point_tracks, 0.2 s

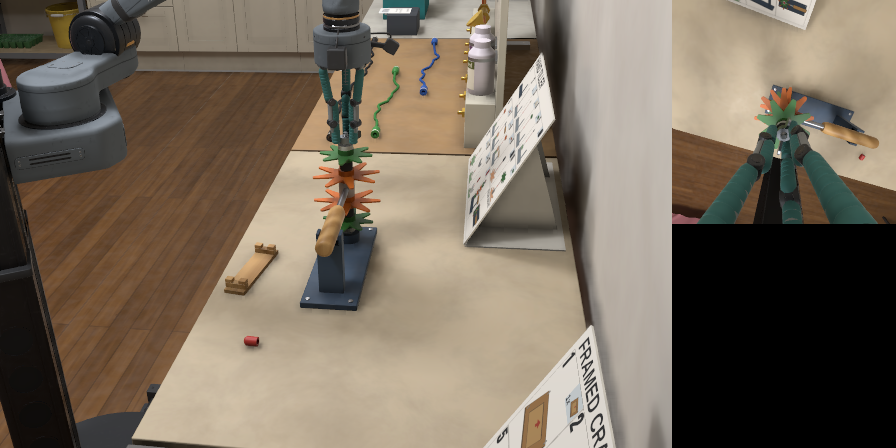R 17 -165 1534, 4 88 47, 78 27 -57, 21. Base. Camera 792, -4 -89 -46
0: (342.2, 70.5, 1.478)
1: (335.8, 131.4, 1.546)
2: (353.1, 135.9, 1.522)
base: (0.000, 0.000, 0.000)

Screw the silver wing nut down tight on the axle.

0: (342.3, 70.3, 1.479)
1: (340.5, 130.6, 1.548)
2: (348.0, 136.5, 1.521)
